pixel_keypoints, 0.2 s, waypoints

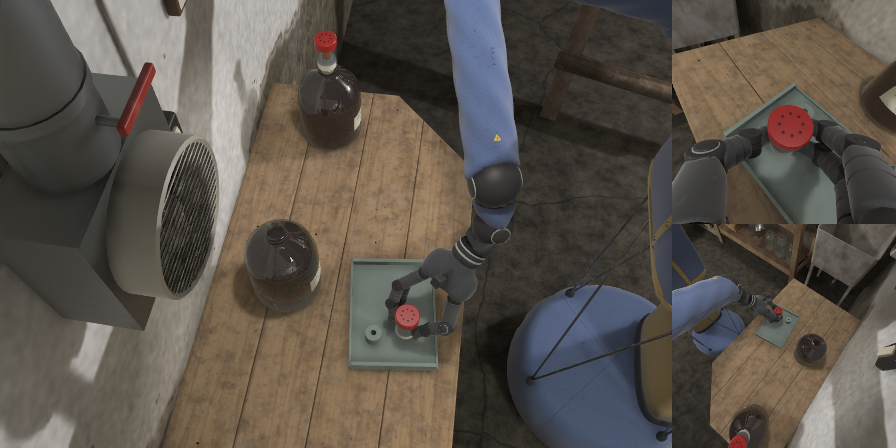R 146 192 1259, -52 73 45, -65 -68 34, 31, tips 0 -26 175, 15 28 178, -15 28 178. Base. Camera 2057, -4 -51 -86

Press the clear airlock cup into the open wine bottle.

R608576489579649491566629487t500534484i500468488m500471489 B500500500
